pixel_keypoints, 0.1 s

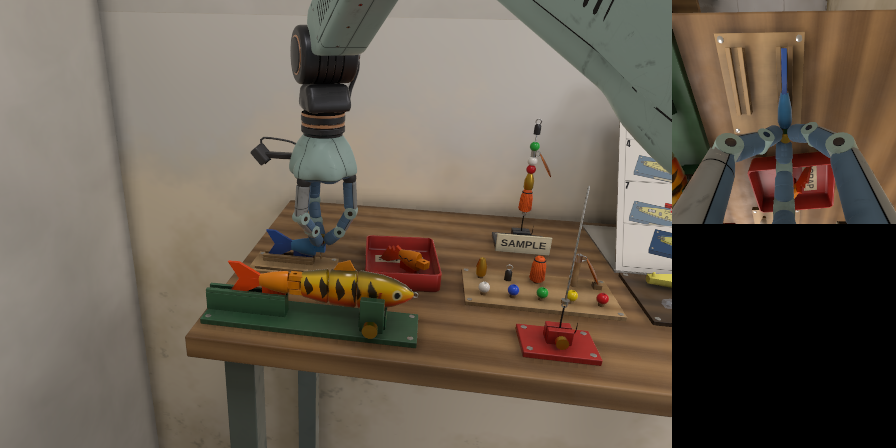R -20 15 772, -2 93 38, 65 -28 71, 6, tips 0 -10 146, 11 6 146, -8 5 147. Base. Camera 1207, 2 -93 -37

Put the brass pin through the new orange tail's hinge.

R486368487480492491490487485t500512493i485492491m516491489
